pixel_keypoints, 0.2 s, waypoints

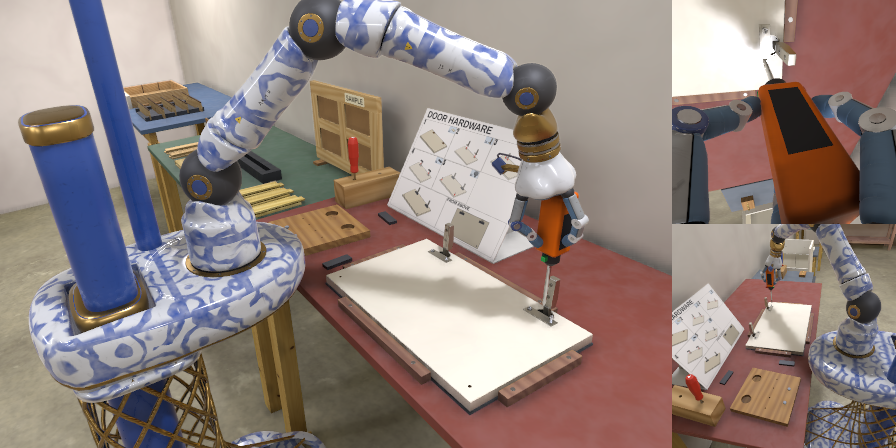R 360 18 845, 33 84 43, 94 -31 -12, 39, tips 0 -28 145, 27 17 145, -19 11 145. Base. Camera 610, -8 -90 -43

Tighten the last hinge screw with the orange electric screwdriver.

R713418498710520497738509496t500530484i463477477m536480473 B500500500
